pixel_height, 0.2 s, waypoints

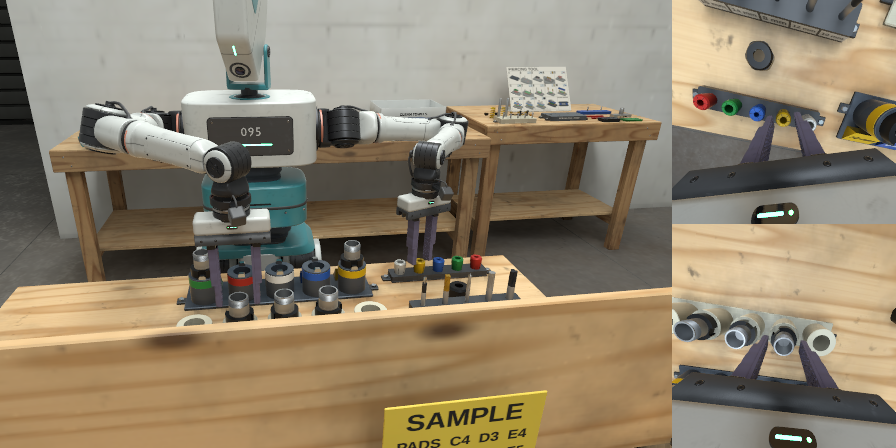R -177 487 795, 0 100 0, -99 0 -17, 57. L 214 553 1100, 0 100 0, -86 0 -50, 38. Base. Camera 611, 0 39 92, 100 -1 0

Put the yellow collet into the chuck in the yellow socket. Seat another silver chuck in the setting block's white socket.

R238304108499499500500 L418259048500500500500 B500500500
